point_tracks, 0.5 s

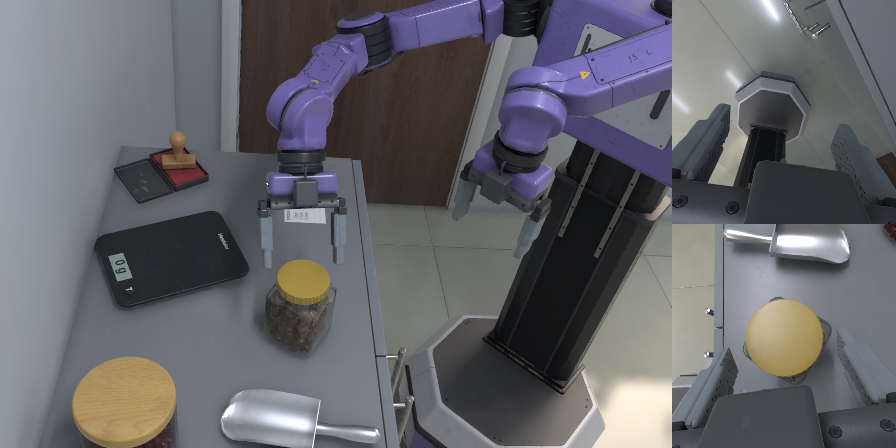R -48 48 1042, 1 99 14, -98 4 -20, 93. L 221 6 1023, -11 74 67, -74 -51 44, 94. Camera 884, 11 -74 -67
0: (300.3, 173.2, 1.025)
1: (340.0, 254.3, 1.053)
2: (262.8, 258.1, 1.030)
10: (514.1, 159.8, 0.943)
11: (457.8, 207.2, 1.048)
12: (525.0, 248.2, 0.998)

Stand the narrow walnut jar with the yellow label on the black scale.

0: (300.5, 196.4, 1.029)
1: (339.9, 276.7, 1.057)
2: (263.0, 280.9, 1.034)
10: (514.1, 160.0, 0.943)
11: (457.7, 207.3, 1.048)
12: (524.9, 248.3, 0.998)
